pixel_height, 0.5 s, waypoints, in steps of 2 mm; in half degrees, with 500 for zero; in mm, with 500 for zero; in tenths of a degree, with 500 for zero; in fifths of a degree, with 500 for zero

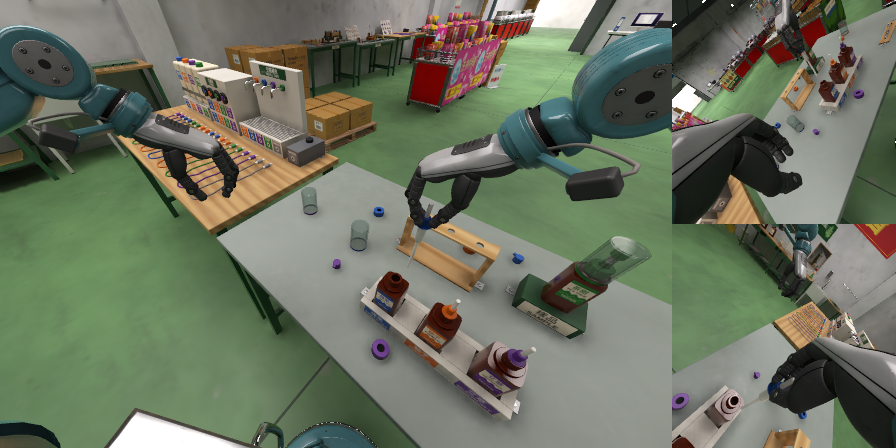R 145 240 258, -2 100 0, -82 -2 57, 5, tips 15 37 124, 24 57 125, 6 57 125. L -227 248 338, 0 100 -1, -92 0 -39, 26, tips 15 -26 125, 23 -67 125, 6 -67 125. Base. Head 12 45. Camera 1341, 0 70 71, 100 0 0

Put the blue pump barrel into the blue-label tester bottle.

R414226544500491501495t501511497i499493498m500495498 L213191546500500500501t500500500i501500500m500500500 B500500500
